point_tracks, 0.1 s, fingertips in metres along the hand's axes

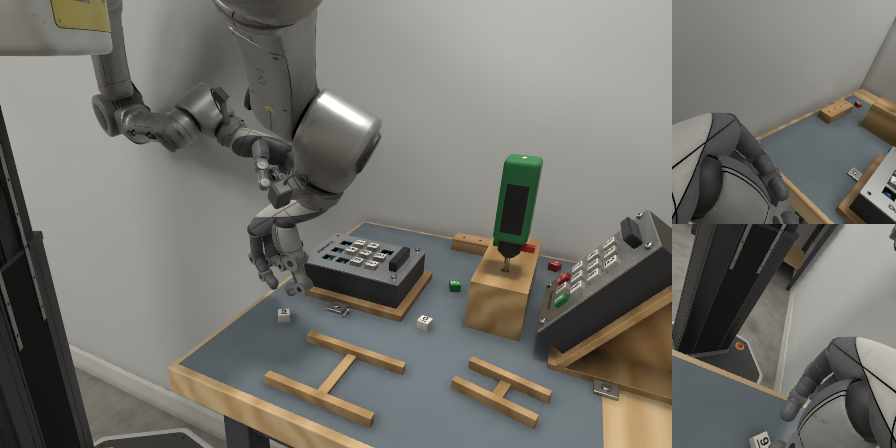R -71 87 605, 7 95 31, -73 -16 67, 9, tips 17 33 122, 18 69 124, 7 47 80, -11 43 71. L -97 -66 853, 32 88 -35, -85 10 -52, 3, tips 17 -36 122, 18 -65 124, 7 -47 81, -11 -44 71. Base. Camera 1230, 1 -93 -36
0: (271.7, 201.9, 0.567)
1: (289.1, 290.7, 0.595)
2: (275.1, 285.1, 0.614)
3 thumb: (0.017, 0.033, 0.122)
4 index: (0.018, 0.069, 0.124)
5 middle: (0.007, 0.047, 0.080)
6 ring: (-0.011, 0.043, 0.071)
10: (267.2, 136.8, 0.895)
11: (278.2, 188.6, 0.847)
12: (289.4, 187.9, 0.859)
13 thumb: (0.017, -0.036, 0.122)
14 index: (0.018, -0.065, 0.124)
15 middle: (0.007, -0.047, 0.081)
16 ring: (-0.011, -0.044, 0.071)
base: (0.000, 0.000, 0.000)

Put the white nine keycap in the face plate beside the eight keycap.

0: (269.5, 203.7, 0.570)
1: (291.3, 290.2, 0.601)
2: (273.6, 287.5, 0.614)
5 middle: (0.007, 0.046, 0.079)
6 ring: (-0.011, 0.044, 0.071)
10: (267.2, 136.9, 0.895)
11: (278.1, 188.6, 0.847)
12: (289.5, 187.9, 0.859)
14 index: (0.019, -0.065, 0.123)
16 ring: (-0.010, -0.044, 0.072)
